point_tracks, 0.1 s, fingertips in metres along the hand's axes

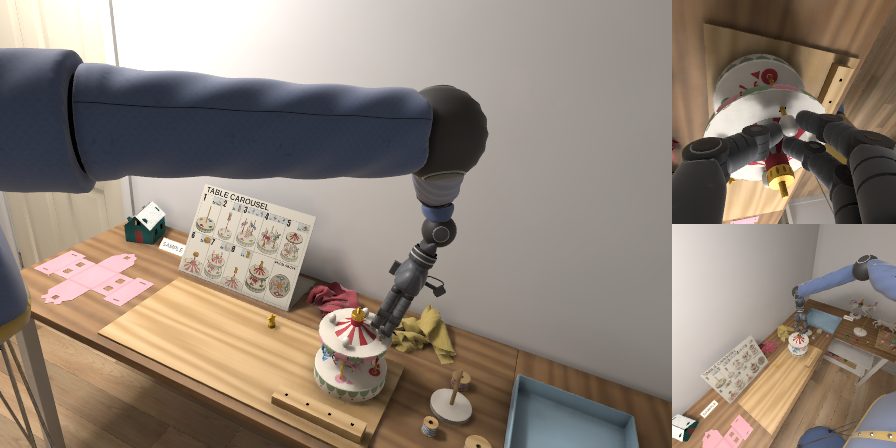R 109 238 1093, -46 85 25, -21 17 -96, 5, tips 0 -12 176, 15 21 179, -15 9 177. Base. Camera 1645, 10 -89 -45
0: (406.0, 281.9, 1.063)
1: (381.4, 321.4, 1.105)
2: (380.2, 325.3, 1.081)
3 thumb: (0.000, -0.012, 0.176)
4 index: (0.015, 0.021, 0.179)
5 middle: (-0.015, 0.009, 0.177)
base: (0.000, 0.000, 0.000)

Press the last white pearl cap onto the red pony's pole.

0: (405.5, 286.5, 1.068)
1: (380.9, 325.7, 1.109)
2: (379.7, 329.1, 1.089)
3 thumb: (0.000, -0.010, 0.175)
4 index: (0.015, 0.018, 0.177)
5 middle: (-0.015, 0.008, 0.177)
